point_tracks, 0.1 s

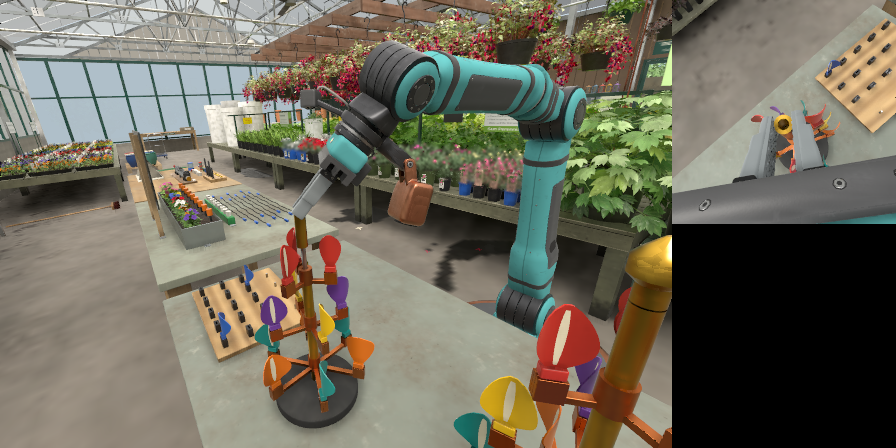R -53 -26 468, -62 75 23, -7 -34 94, 17. Base. Camera 509, -5 -94 -35
0: (349.8, 142.5, 0.440)
1: (300.2, 209.7, 0.451)
2: (301.0, 202.7, 0.485)
base: (0.000, 0.000, 0.000)

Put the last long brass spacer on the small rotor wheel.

0: (350.8, 163.0, 0.450)
1: (302.5, 226.5, 0.469)
2: (302.9, 222.1, 0.488)
